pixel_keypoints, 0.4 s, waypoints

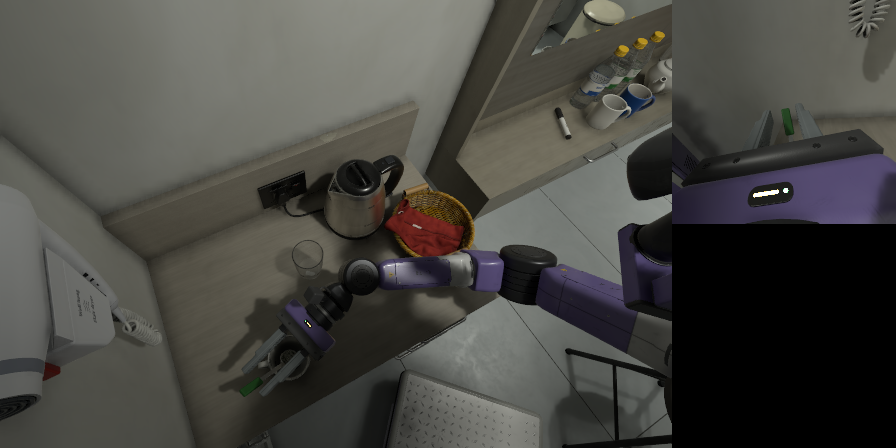R -141 279 611, -71 67 -21, -70 -63 33, 40. Camera 806, 2 -47 -88

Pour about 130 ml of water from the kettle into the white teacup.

R469648436
